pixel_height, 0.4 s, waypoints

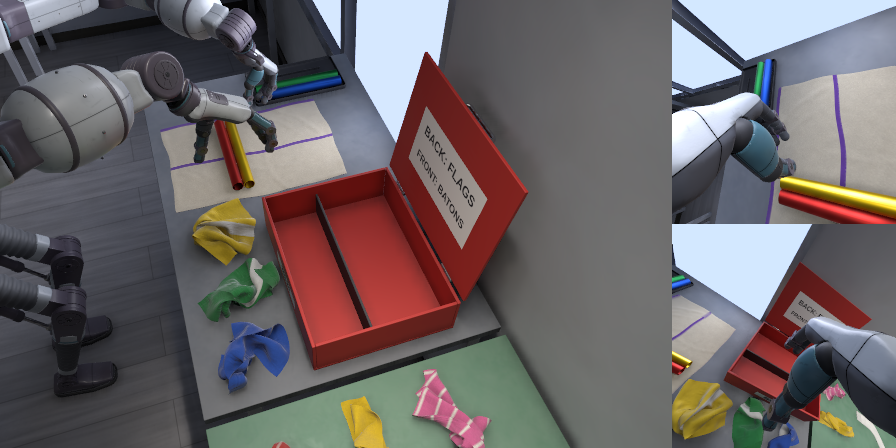R -214 849 882, 0 100 0, 95 0 32, 119, tips 21 -14 152, 30 130 154, 6 130 155. L -239 1130 1384, -27 94 -20, -60 -33 -73, 36, tips 22 -29 154, 30 -86 155, 6 -86 154. Base. Camera 1254, 0 78 63, 100 0 0

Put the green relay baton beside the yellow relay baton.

R233147404 L272077122516445492501t500500500 B500500500
